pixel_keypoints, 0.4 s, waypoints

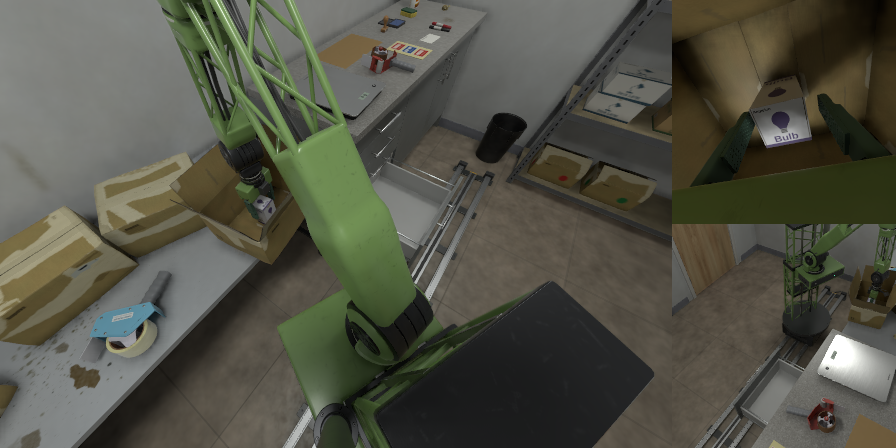R -253 -62 855, 0 56 83, 44 -75 50, 85. Base. Camera 1508, 0 -56 -83

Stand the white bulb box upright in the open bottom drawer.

R419438506418490506436459505 B500500500
